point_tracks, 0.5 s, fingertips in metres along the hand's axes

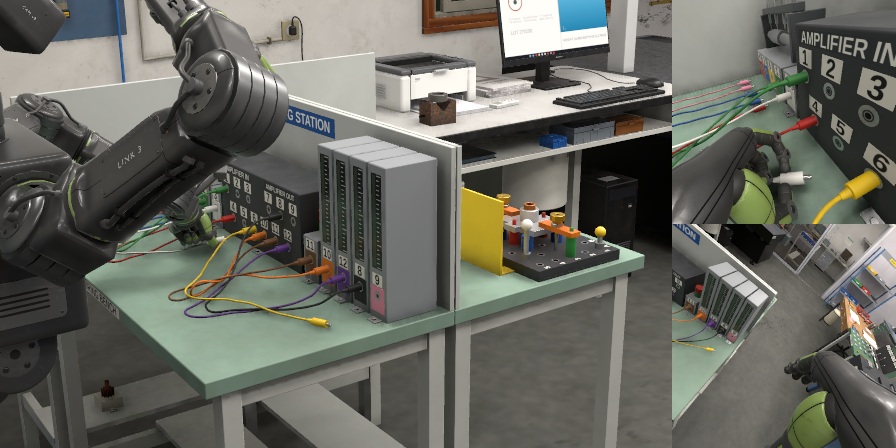R -142 -145 1320, 2 95 31, 85 -18 50, 96, tips 15 -12 123, 21 106 124, 4 106 125, -13 107 122, -28 104 102. L -258 46 2130, 45 74 50, 44 31 -84, 1, tips 17 -34 106, 25 -58 108, 7 -44 71, -10 -40 63, -21 -39 57. Base. Camera 710, -3 -95 -31
0: (221.5, 20.0, 1.282)
1: (186.3, 118.3, 1.291)
2: (266.0, 106.9, 1.348)
3 thumb: (0.015, -0.012, 0.123)
4 index: (0.021, 0.106, 0.124)
5 middle: (0.004, 0.106, 0.125)
6 ring: (-0.013, 0.107, 0.122)
7 little: (-0.028, 0.104, 0.102)
10: (183.8, 202.3, 2.070)
11: (215.1, 246.3, 2.121)
12: (211.7, 243.1, 2.139)
13 thumb: (0.017, -0.034, 0.106)
14 index: (0.025, -0.058, 0.108)
15 middle: (0.007, -0.044, 0.071)
16 ring: (-0.010, -0.040, 0.063)
17 little: (-0.021, -0.039, 0.057)
base: (0.000, 0.000, 0.000)

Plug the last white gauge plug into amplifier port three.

0: (220.9, 19.8, 1.282)
1: (185.6, 118.2, 1.290)
2: (265.4, 106.8, 1.348)
10: (190.1, 164.1, 2.032)
11: (220.6, 210.2, 2.085)
12: (216.7, 207.6, 2.102)
13 thumb: (0.018, -0.041, 0.103)
14 index: (0.020, -0.051, 0.104)
15 middle: (0.007, -0.044, 0.065)
16 ring: (-0.009, -0.040, 0.058)
17 little: (-0.020, -0.039, 0.054)
